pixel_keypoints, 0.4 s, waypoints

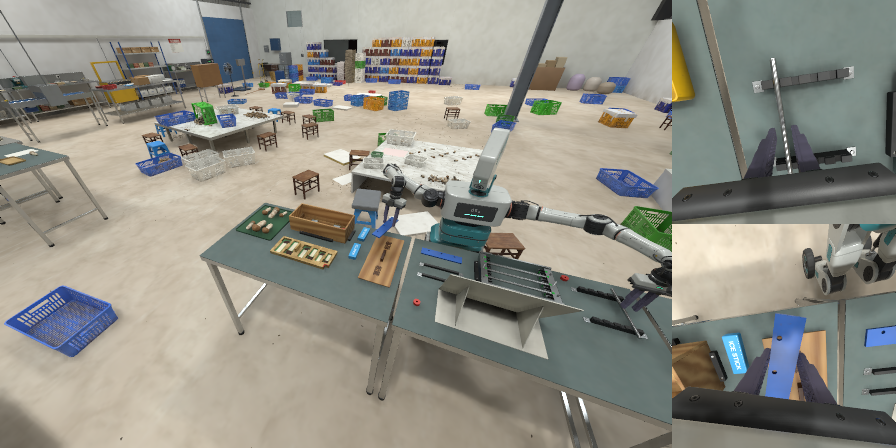R 320 -9 1491, -9 86 50, 76 38 -52, 49. L 1277 358 1079, 1 81 59, -92 -22 32, 28. Base. Camera 1007, -1 -80 -59

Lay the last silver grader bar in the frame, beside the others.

R556469500548494497556499503 L806602517 B500500500
